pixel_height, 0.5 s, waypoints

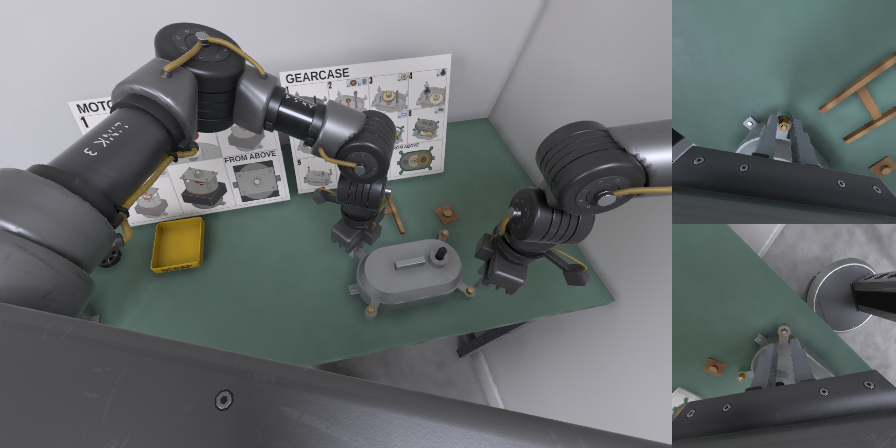R 277 541 228, 0 100 1, -41 1 -91, 20. L 43 600 326, 0 100 0, 67 0 75, 19. Base. Head 11 57. Camera 673, 0 84 54, 100 0 0

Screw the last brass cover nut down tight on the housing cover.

R483277133 L355246073500464500500 B500500500
